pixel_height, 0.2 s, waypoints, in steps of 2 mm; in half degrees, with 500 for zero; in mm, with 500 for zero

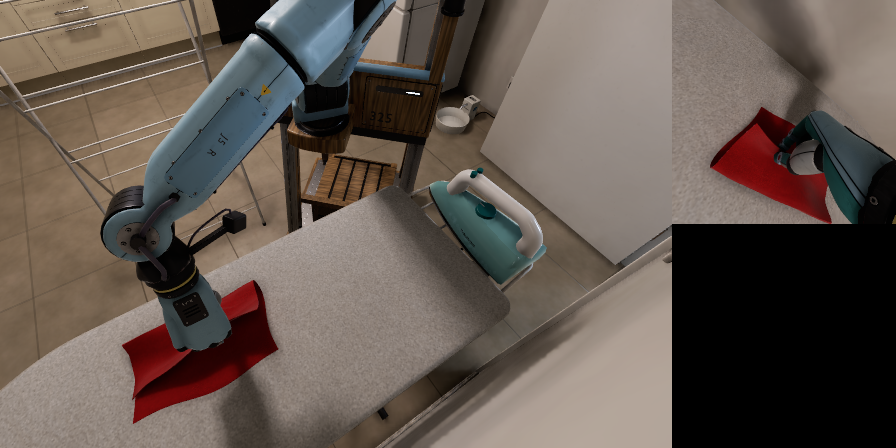R -191 555 193, -12 97 22, 47 25 -85, 0, tips 15 42 124, 18 54 126, 6 45 64, -10 43 57, -22 41 52. Camera 1484, 0 81 58, 100 0 0

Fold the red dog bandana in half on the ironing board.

R230343455513500508500t500508497i501489496m500500500r500500500l501499501
